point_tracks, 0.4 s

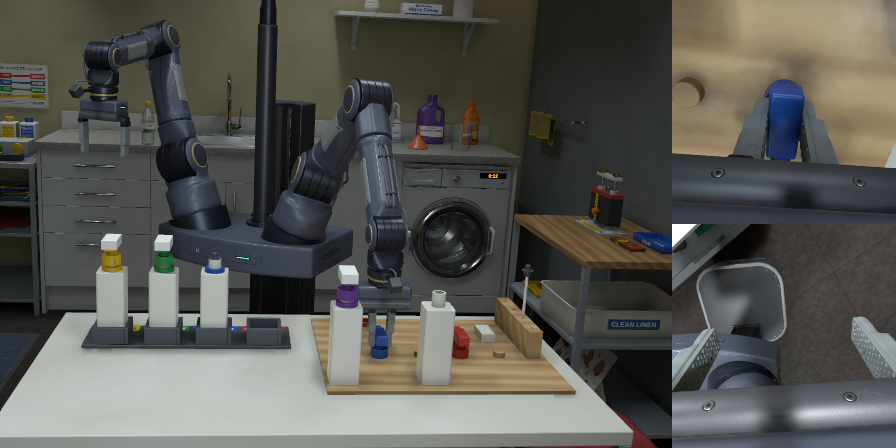R -564 -181 1958, -5 97 22, -91 -13 39, 110. L 91 238 1655, -5 97 22, -99 -2 -11, 23. Base. Camera 635, 5 -97 -22
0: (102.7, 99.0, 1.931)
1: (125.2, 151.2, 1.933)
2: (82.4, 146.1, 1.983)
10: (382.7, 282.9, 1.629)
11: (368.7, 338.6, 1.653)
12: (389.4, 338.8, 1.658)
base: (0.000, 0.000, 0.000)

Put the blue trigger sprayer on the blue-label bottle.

10: (382.6, 273.8, 1.625)
11: (374.2, 329.8, 1.651)
12: (383.8, 329.9, 1.653)
